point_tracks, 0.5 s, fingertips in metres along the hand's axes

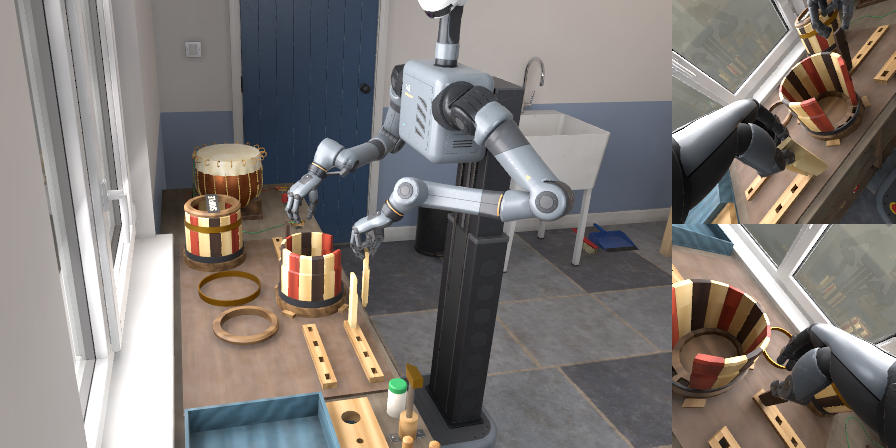R -103 -22 1940, -4 92 39, -82 19 -54, 26, tips 17 25 123, 25 68 124, 6 68 125, -13 40 66. L 83 79 1703, -4 92 39, 99 8 -7, 5, tips 17 -34 123, 25 -58 123, 6 -55 125, -13 -42 57. Base. Camera 980, 3 -92 -40
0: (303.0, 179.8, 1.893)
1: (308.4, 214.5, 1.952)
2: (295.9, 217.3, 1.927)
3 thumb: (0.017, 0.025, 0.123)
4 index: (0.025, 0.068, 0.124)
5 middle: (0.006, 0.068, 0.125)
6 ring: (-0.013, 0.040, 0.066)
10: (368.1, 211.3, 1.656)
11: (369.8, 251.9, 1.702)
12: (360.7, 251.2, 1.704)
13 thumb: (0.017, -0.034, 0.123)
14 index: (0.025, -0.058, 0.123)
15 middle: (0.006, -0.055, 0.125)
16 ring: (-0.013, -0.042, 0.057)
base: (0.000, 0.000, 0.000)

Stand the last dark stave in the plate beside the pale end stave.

0: (286.7, 182.1, 1.938)
1: (293.7, 216.9, 1.991)
2: (279.4, 217.8, 1.980)
6 ring: (-0.013, 0.041, 0.066)
10: (348.1, 196.7, 1.754)
11: (349.2, 235.5, 1.800)
12: (342.5, 234.5, 1.804)
13 thumb: (0.022, -0.067, 0.107)
14 index: (0.023, -0.043, 0.117)
15 middle: (0.006, -0.035, 0.113)
16 ring: (-0.013, -0.043, 0.057)
